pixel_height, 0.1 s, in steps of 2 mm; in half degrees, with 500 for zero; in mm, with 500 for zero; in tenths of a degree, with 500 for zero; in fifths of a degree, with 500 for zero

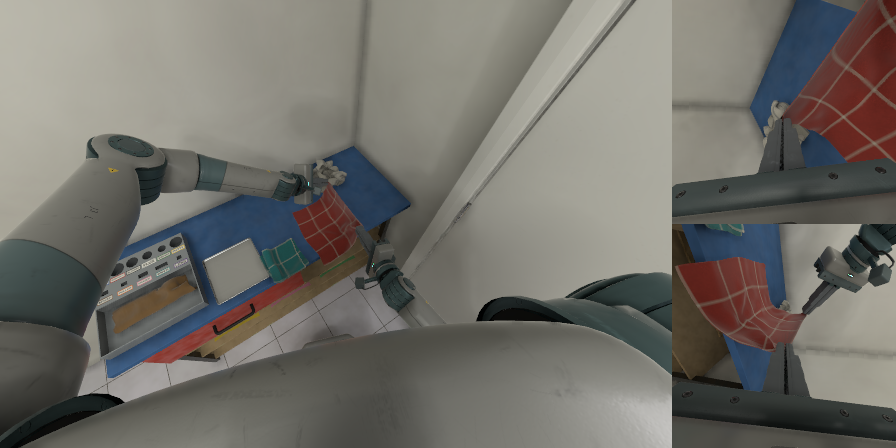R 81 694 403, -32 30 90, 8 -94 34, 2. L -46 689 615, 43 64 63, -3 71 -70, 2. Base. Head -12 58. Camera 1608, 0 85 53, 100 0 0

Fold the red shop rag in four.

R362230451499501498498 L326182453501499500498 B500500500
